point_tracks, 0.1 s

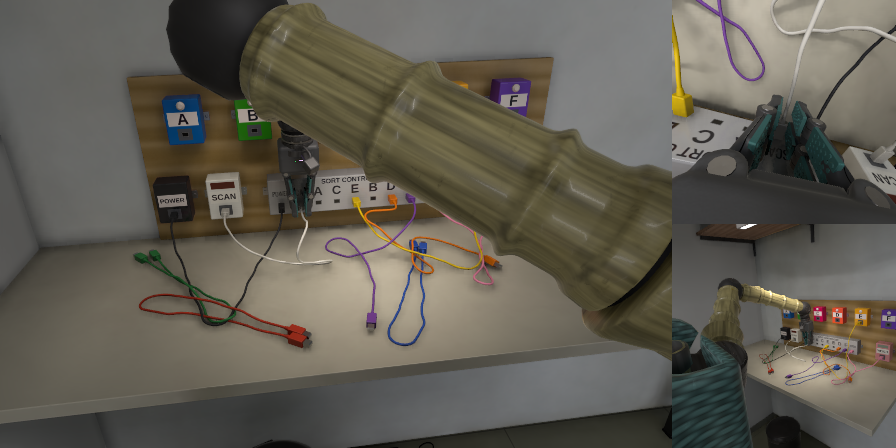R -76 -43 1051, 0 83 56, -99 8 -11, 16. Base. Camera 527, -3 -90 -44
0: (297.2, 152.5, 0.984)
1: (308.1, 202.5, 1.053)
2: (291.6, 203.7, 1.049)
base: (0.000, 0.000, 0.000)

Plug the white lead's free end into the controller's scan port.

0: (296.8, 152.4, 0.984)
1: (312.1, 201.8, 1.054)
2: (287.3, 203.8, 1.049)
